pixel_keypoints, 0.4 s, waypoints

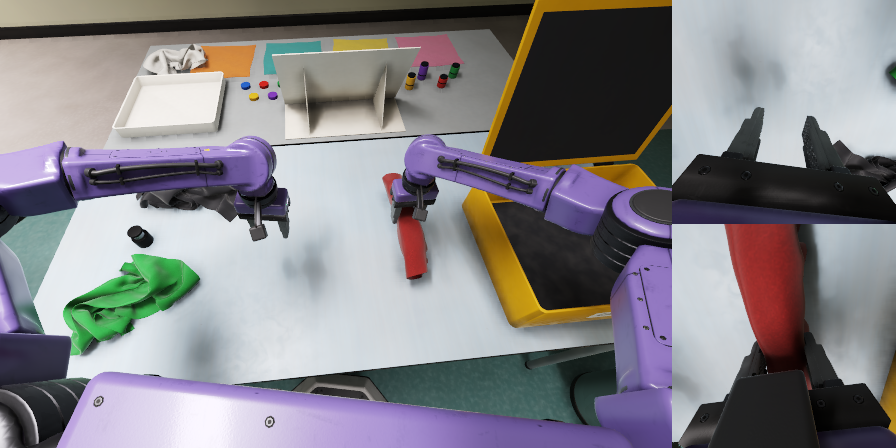R 178 -21 765, 0 54 84, 99 -9 6, 48. L -141 13 661, 0 54 84, -100 -5 4, 49. Base. Head 6 57. Camera 705, 0 -54 -84

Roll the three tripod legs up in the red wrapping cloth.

R585447523563492521586490520 L424458499 B500500500 E499499
